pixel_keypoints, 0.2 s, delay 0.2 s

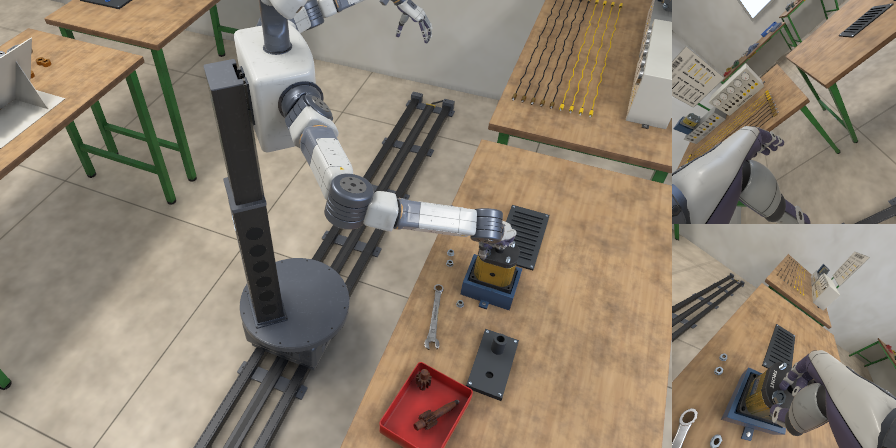R 396 68 1552, 3 69 73, 58 -61 55, 12, tips 15 28 124, 15 66 125, 6 43 74, -10 40 66, -22 39 59. L 289 -708 2243, 3 68 73, -92 -26 29, 96, tips 15 10 123, 21 -103 125, 4 -104 126, -13 -104 122, -29 -103 103. Base. Camera 1372, -3 -69 -73

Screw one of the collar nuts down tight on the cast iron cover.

R657490501650542501649533500t500505500i500494500m500500500r500500500l500500500 L577175500t500500500i500500500m500500500r500500500l500500500
